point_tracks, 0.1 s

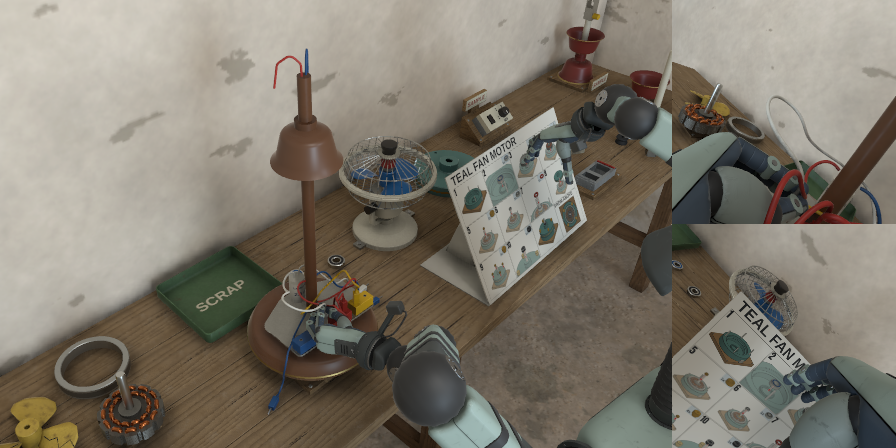R 417 -109 1355, 1 79 61, -60 -49 64, 81, tips 13 -10 103, 18 89 104, 3 90 105, -11 90 102. L -22 157 1252, -26 -46 85, 96 -16 21, 0, tips 12 -33 104, 20 -41 105, 5 -48 106, -8 -37 46. Camera 1060, 0 -79 -61
0: (559.5, 113.0, 1.281)
1: (568.6, 178.8, 1.323)
2: (527.9, 156.3, 1.387)
3: (0.013, -0.010, 0.103)
4: (0.018, 0.089, 0.104)
5: (0.003, 0.090, 0.105)
6: (-0.011, 0.090, 0.102)
10: (340.5, 350.6, 1.151)
11: (328.2, 308.7, 1.255)
12: (317.5, 310.8, 1.250)
13: (0.012, -0.033, 0.104)
14: (0.020, -0.041, 0.105)
15: (0.005, -0.048, 0.106)
16: (-0.008, -0.037, 0.046)

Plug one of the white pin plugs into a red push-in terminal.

0: (560.8, 112.9, 1.280)
1: (569.6, 178.8, 1.322)
2: (528.9, 156.2, 1.386)
10: (341.1, 349.5, 1.148)
11: (328.7, 307.2, 1.252)
12: (318.0, 309.3, 1.248)
13: (0.014, -0.041, 0.101)
14: (0.018, -0.036, 0.104)
15: (0.005, -0.042, 0.104)
16: (-0.008, -0.036, 0.047)
